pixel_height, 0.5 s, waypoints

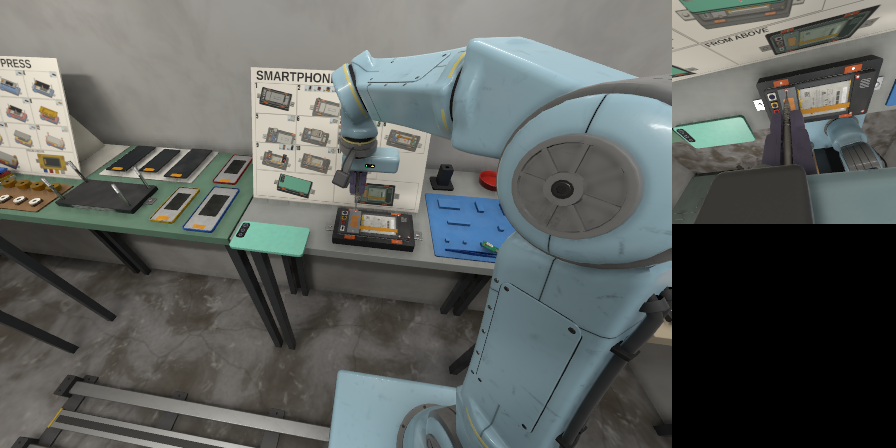R 41 328 427, 1 100 2, 99 -1 -13, 7. Base. Head 8 46. Camera 427, 0 72 70, 100 0 0

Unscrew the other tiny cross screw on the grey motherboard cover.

R355189095498384499493 B500499500
